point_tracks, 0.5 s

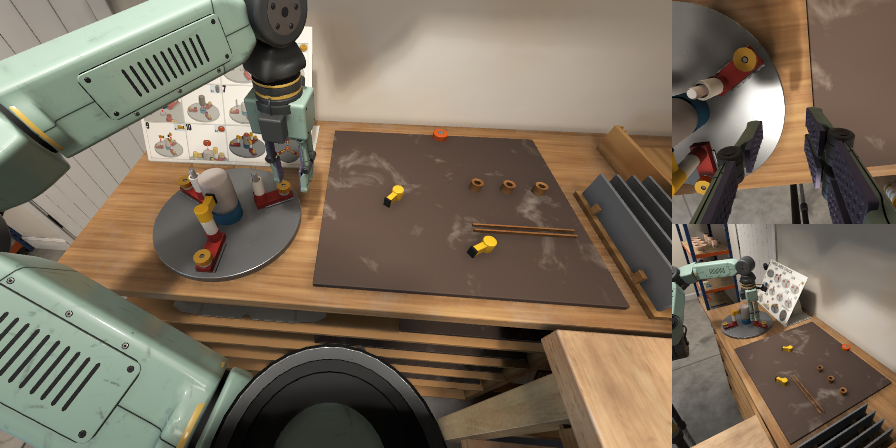R -77 -87 505, 0 61 79, 98 17 -12, 39. Camera 1338, 0 -63 -78
0: (281.1, 110.1, 0.410)
1: (275.1, 170.8, 0.509)
2: (307.3, 175.7, 0.502)

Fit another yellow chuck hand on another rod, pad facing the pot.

0: (359.2, 110.2, 0.454)
1: (341.4, 164.0, 0.557)
2: (369.2, 173.9, 0.540)
